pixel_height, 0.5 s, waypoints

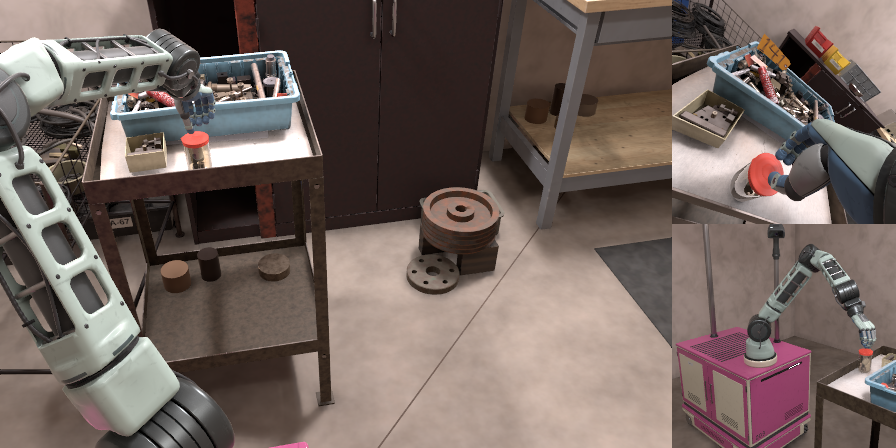R -302 634 1157, 0 100 1, 4 -1 100, 17, tips 13 27 103, 18 55 105, 4 58 105, -10 60 103, -23 62 92. Camera 750, -1 61 79, 100 2 0

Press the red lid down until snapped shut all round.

R183105188500500500556t500469502i500527501m500525501r500523499l500521496
